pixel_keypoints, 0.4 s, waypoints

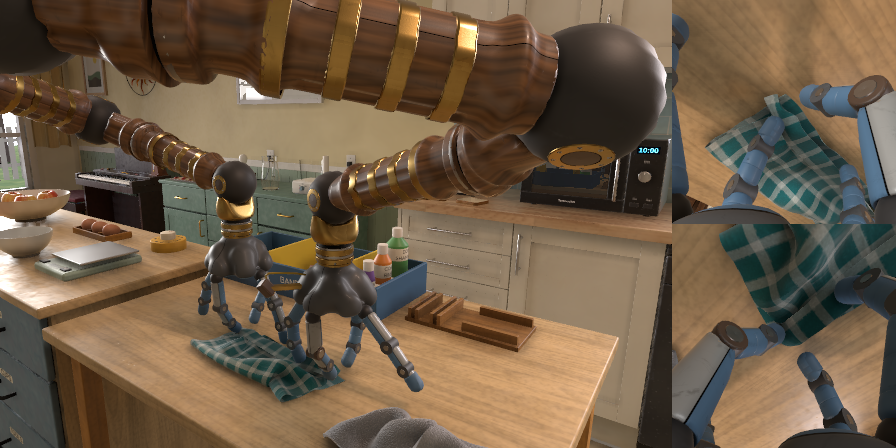R -1 235 806, 0 97 22, 58 -19 80, 27, tips 0 -12 179, 75 0 179, 0 35 179, -146 0 158. L -191 197 980, 0 98 22, 57 -18 80, 28, tips 0 35 179, 115 0 177, 0 -13 179, -116 0 177. Base. Camera 437, 0 -97 -23

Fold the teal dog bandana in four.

R504605509497713512510699506t500500500i500500500m500499500r500500500 L406556511417634511400646511t500500500i500500499m500500500r500500499 B500500500
